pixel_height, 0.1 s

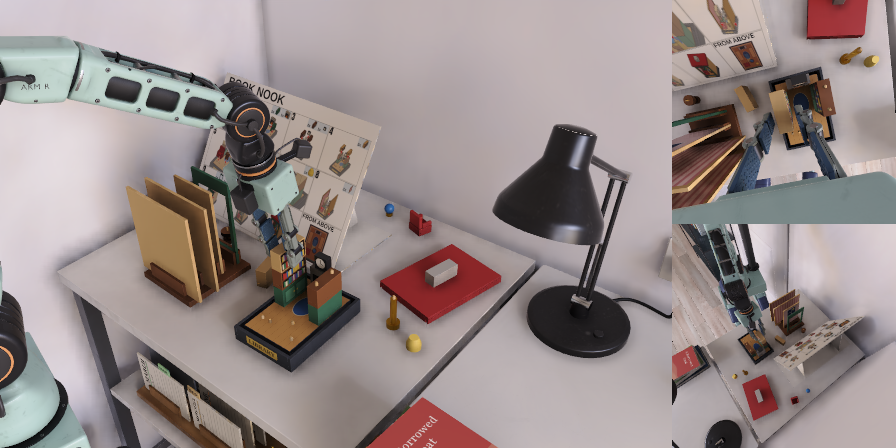R -108 675 913, 13 98 17, 78 1 -62, 38. Base. Camera 817, -2 57 82, 100 3 0

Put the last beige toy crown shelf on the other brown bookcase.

R281247143
